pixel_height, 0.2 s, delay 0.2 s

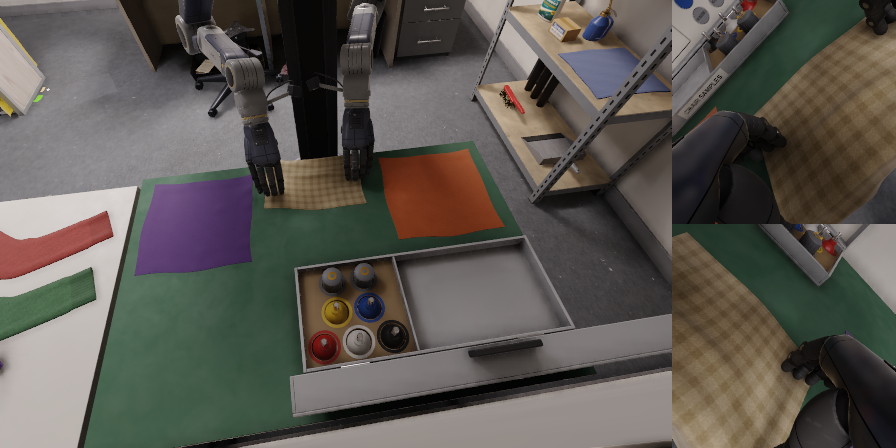R -159 623 540, -1 100 -2, 27 -2 -96, 81, tips 15 0 124, 21 95 125, 4 96 125, -13 97 122, -28 97 106. L 31 625 589, 2 100 -2, 1 2 100, 91, tips 17 7 124, 21 -96 125, 4 -101 125, -12 -96 121, -28 -97 106. Base. Camera 638, -1 84 54, 100 1 0

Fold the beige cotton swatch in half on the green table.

R274176011500500500504t501496499i500500500m500500500r500500500 L348159009501500500481t498496501i500500500m501509501r500500500l500500500 B500500500
